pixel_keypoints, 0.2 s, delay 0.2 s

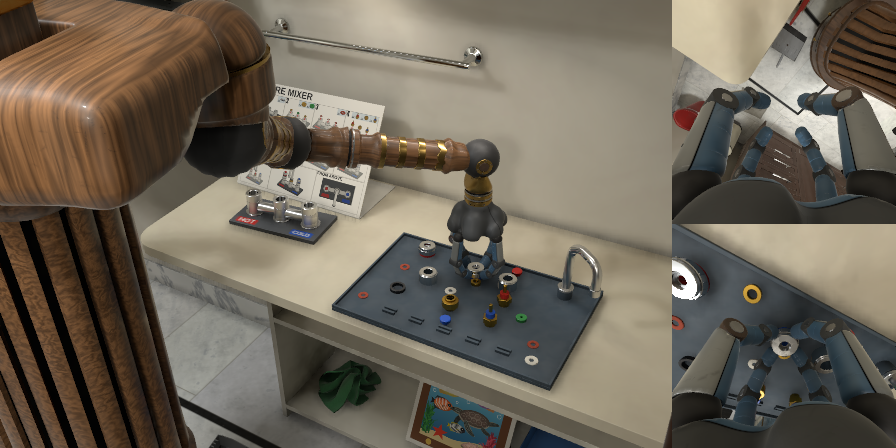R 320 99 1719, 7 84 54, 61 40 -68, 32, tips 0 -25 178, 26 0 178, 0 27 177, -26 1 178. L -482 -106 1683, 6 84 54, 77 30 -56, 60, tips 0 40 179, 39 0 179, 0 -40 179, -40 0 179. Base. Camera 1067, -6 -84 -54

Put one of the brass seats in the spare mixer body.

R638493496631552494643563499t500523486i467500480m500467480r532499479 L274356500296434501277422499i500500500m500500500r500500500 B500500500
